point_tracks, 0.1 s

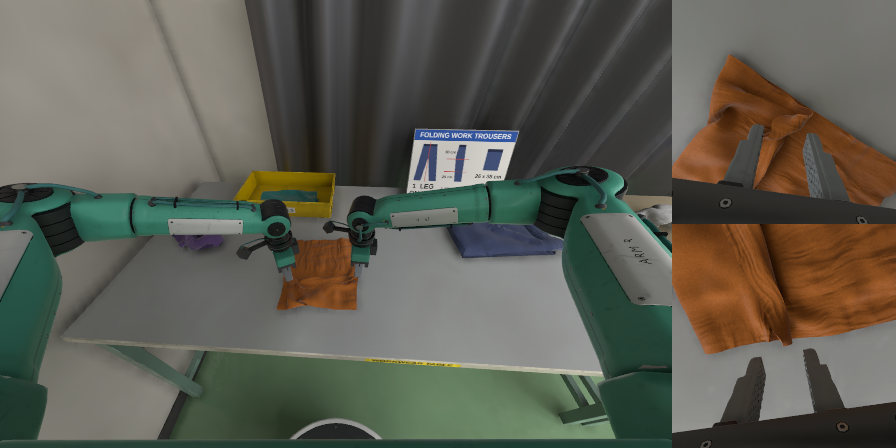R 67 131 688, 0 74 67, 10 -67 74, 35. L -147 141 675, 0 74 67, -39 -62 68, 36. Base. Head 0 42. Camera 634, 0 -74 -67
0: (360.0, 238.7, 0.607)
1: (356.9, 273.7, 0.667)
2: (357.5, 259.1, 0.708)
10: (279.2, 242.8, 0.594)
11: (283.4, 263.3, 0.694)
12: (288.1, 277.7, 0.656)
base: (0.000, 0.000, 0.000)
head: (-0.001, 0.733)

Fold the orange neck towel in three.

0: (359.8, 238.9, 0.609)
1: (356.3, 273.6, 0.670)
2: (357.7, 259.5, 0.709)
10: (279.9, 243.1, 0.595)
11: (282.6, 264.1, 0.693)
12: (290.3, 277.3, 0.658)
